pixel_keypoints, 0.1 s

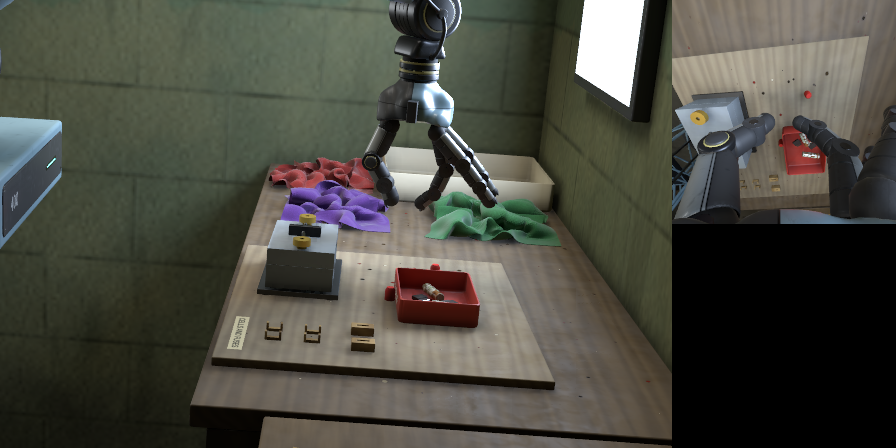R 109 -46 1712, -7 96 26, 98 11 -14, 23, tips 0 -25 176, 30 125 156, 0 22 178, -30 124 157. Camera 1326, 7 -96 -26

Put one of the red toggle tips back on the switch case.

R596371511577483511602486511t500500500i500500500m500500500r500500500
